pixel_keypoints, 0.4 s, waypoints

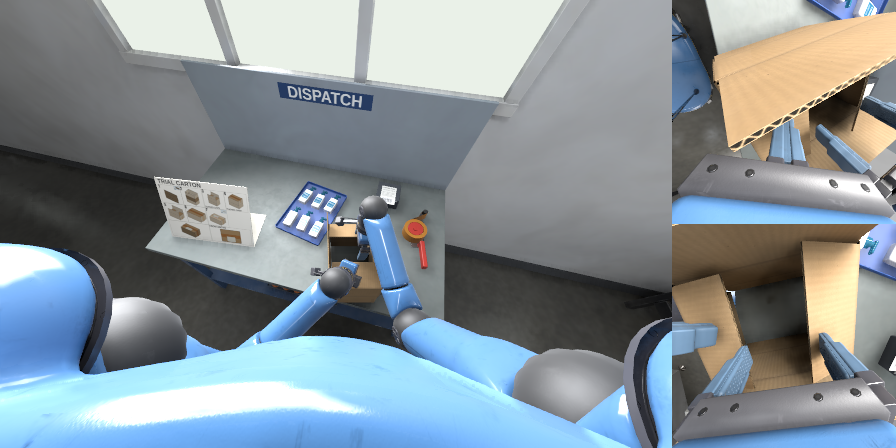R 88 74 816, -7 52 85, -3 -86 52, 94. L 54 170 776, 25 10 96, 35 -94 0, 0. Base. Camera 975, 0 -54 -84

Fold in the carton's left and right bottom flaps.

R528516535523561529521519530 L507580507515568506512580506 B500500500
